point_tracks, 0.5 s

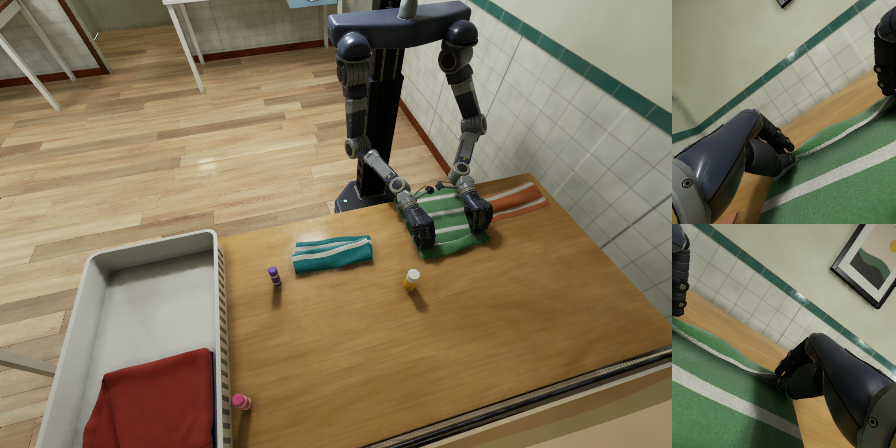R 333 69 1064, 27 94 19, 17 14 -97, 0, tips 15 39 125, 21 53 126, 3 52 127, -13 47 122, -28 49 110. L 509 23 1090, 11 98 16, -18 -14 97, 0, tips 17 -37 125, 22 -52 126, 4 -50 126, -12 -47 122, -28 -49 109. Base. Camera 1733, -1 -59 -80
0: (421.3, 210.2, 1.041)
1: (427.3, 241.8, 1.073)
2: (430.0, 242.9, 1.054)
3: (0.015, 0.039, 0.125)
4: (0.021, 0.053, 0.126)
5: (0.003, 0.052, 0.127)
6: (-0.013, 0.047, 0.122)
7: (-0.028, 0.049, 0.110)
10: (473.3, 196.4, 1.071)
11: (472.8, 228.7, 1.100)
12: (476.3, 229.6, 1.080)
13: (0.017, -0.037, 0.125)
14: (0.022, -0.052, 0.126)
15: (0.004, -0.050, 0.126)
16: (-0.012, -0.047, 0.122)
17: (-0.028, -0.049, 0.109)
base: (0.000, 0.000, 0.000)

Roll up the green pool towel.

0: (422.2, 209.9, 1.032)
1: (425.6, 239.9, 1.082)
2: (428.4, 241.9, 1.062)
3: (0.019, 0.071, 0.109)
4: (0.019, 0.035, 0.118)
5: (0.005, 0.039, 0.120)
6: (-0.013, 0.048, 0.122)
10: (477.3, 198.3, 1.054)
11: (472.3, 229.0, 1.104)
12: (475.8, 230.9, 1.086)
13: (0.019, -0.070, 0.109)
14: (0.019, -0.031, 0.116)
15: (0.005, -0.041, 0.121)
16: (-0.012, -0.048, 0.122)
